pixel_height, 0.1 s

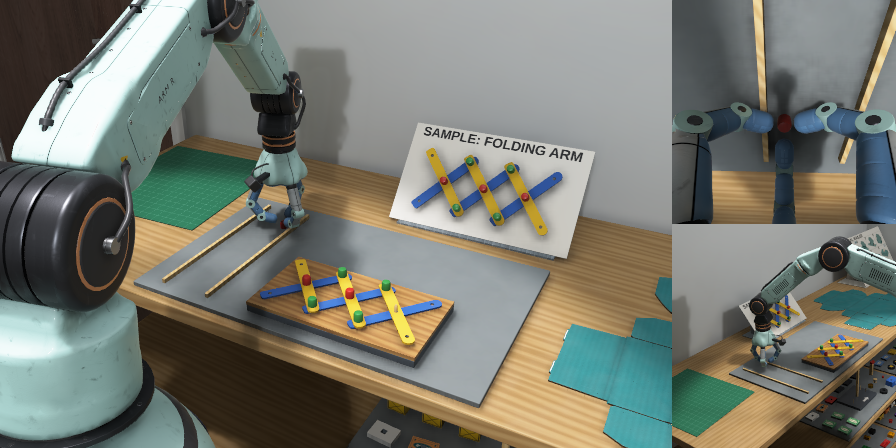R -108 596 1118, 0 100 -1, -53 1 85, 23, tips 0 -19 133, 17 9 132, -17 10 132. Base. Camera 618, -1 47 88, 100 1 0

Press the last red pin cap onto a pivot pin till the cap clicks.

R283223018500500500501t500500500i500500500m500500500 B500500500
